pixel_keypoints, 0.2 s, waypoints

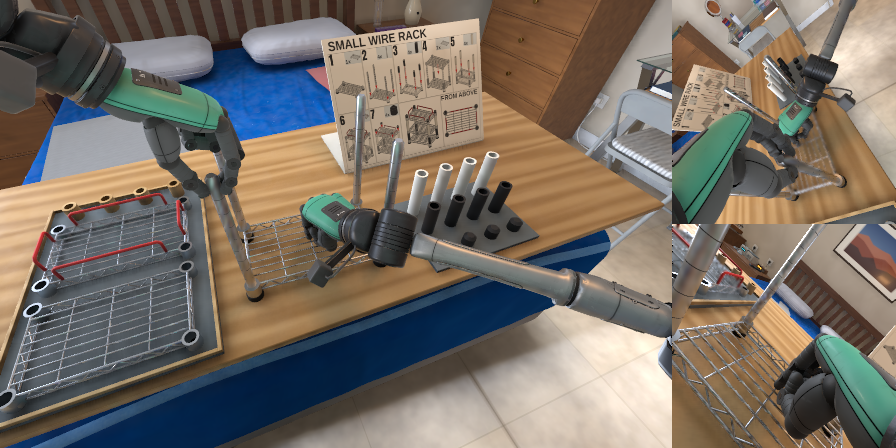R -46 23 596, -24 40 88, -60 -78 20, 0, tips 21 44 80, 17 51 125, 6 44 74, -10 40 66, -22 38 60. L -148 -48 375, 1 69 73, -89 34 -31, 7, tips 16 -35 124, 24 -60 125, 6 -56 125, -10 -42 57, -22 -41 52. Base. Head 6 39. Camera 683, -1 -68 -73

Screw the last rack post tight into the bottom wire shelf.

R487482523479530517473519518t500500500i501498499m500500501r500500500l500500500 L341287511370438519387438496t500488496i499505498m500504498r501500500l501500500 B500500500 E497499
